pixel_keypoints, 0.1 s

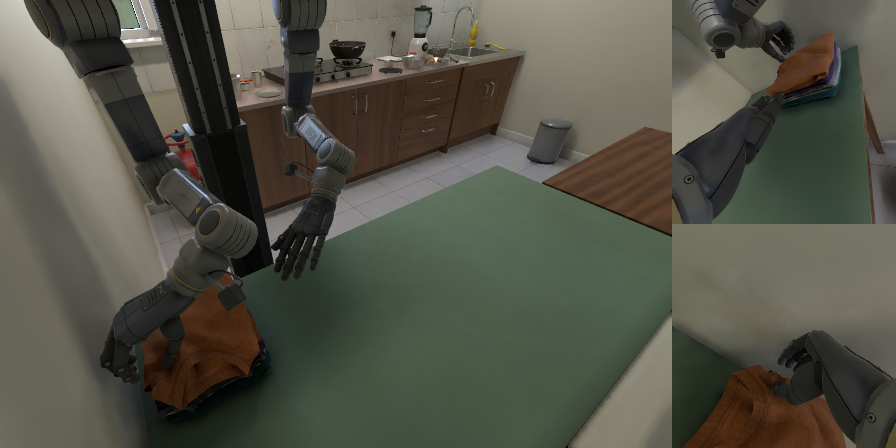R -281 216 464, -19 89 41, -78 12 -61, 28, tips 15 26 124, 21 67 125, 4 70 125, -12 68 121, -27 70 109. L -69 75 690, -6 90 43, 38 -38 85, 29, tips 55 -104 74, 27 -143 97, 4 -153 102, -18 -145 97, -40 -123 85. Base. Camera 1354, -2 -79 -61

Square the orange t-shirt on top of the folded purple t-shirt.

R309617500331701497298719503t500500500i500500500m500497500r500500500l500500500 L469475500472542496464555504t500500500i500500500m500500501r500501501l500501500 B500500500
